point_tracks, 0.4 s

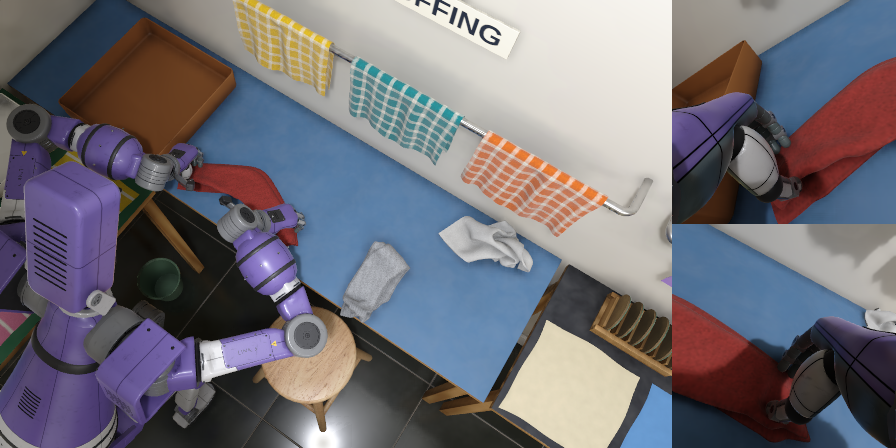R -140 7 1417, -1 35 94, 86 -47 18, 38, tips 15 20 125, 21 74 125, 4 73 125, -12 74 122. L -385 -141 1471, -1 35 93, -25 91 -35, 38, tips 15 -20 124, 21 -73 125, 4 -74 125, -12 -74 122. Base. Camera 2126, 1 -35 -93
0: (277.4, 208.2, 1.305)
1: (271.7, 230.8, 1.412)
2: (291.3, 220.3, 1.423)
3: (0.015, 0.020, 0.125)
4: (0.021, 0.074, 0.125)
5: (0.004, 0.073, 0.125)
6: (-0.012, 0.074, 0.122)
10: (182.2, 149.8, 1.358)
11: (189.7, 180.4, 1.460)
12: (196.9, 161.7, 1.481)
13: (0.015, -0.020, 0.124)
14: (0.021, -0.073, 0.125)
15: (0.004, -0.074, 0.125)
16: (-0.012, -0.074, 0.122)
base: (0.000, 0.000, 0.000)

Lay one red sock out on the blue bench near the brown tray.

0: (277.7, 207.7, 1.302)
1: (271.8, 230.5, 1.409)
2: (291.7, 219.7, 1.420)
3: (0.014, 0.019, 0.124)
4: (0.021, 0.075, 0.125)
5: (0.004, 0.074, 0.125)
10: (181.9, 149.2, 1.355)
11: (189.1, 180.8, 1.457)
12: (197.0, 160.4, 1.479)
13: (0.015, -0.016, 0.125)
14: (0.020, -0.078, 0.125)
15: (0.004, -0.079, 0.125)
16: (-0.012, -0.079, 0.122)
